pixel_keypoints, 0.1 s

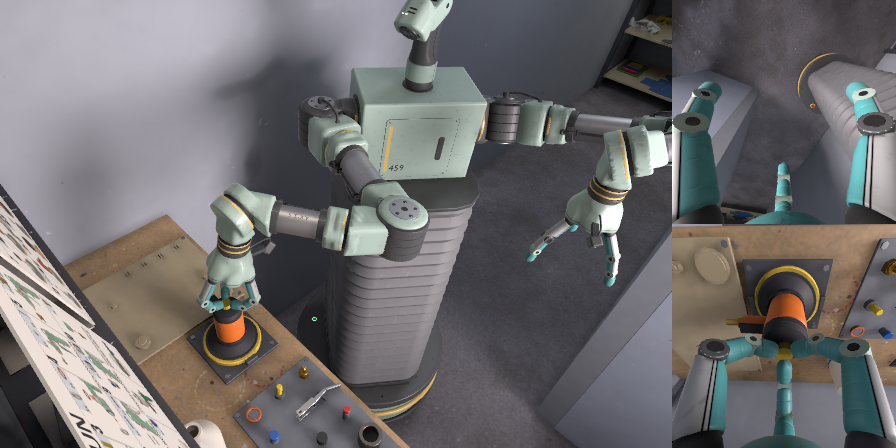R -221 161 963, -23 78 58, 26 63 -73, 16, tips 0 -16 132, 15 8 132, -14 8 132. L 458 56 939, -5 72 70, -99 5 -13, 142, tips 0 82 147, 71 -41 147, -71 -41 147. Base. Camera 929, 5 -72 -69

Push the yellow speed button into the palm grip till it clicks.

R396552500389606502390630497t500498500i502500500m499501500 L758473501693545500770537500 B500500500
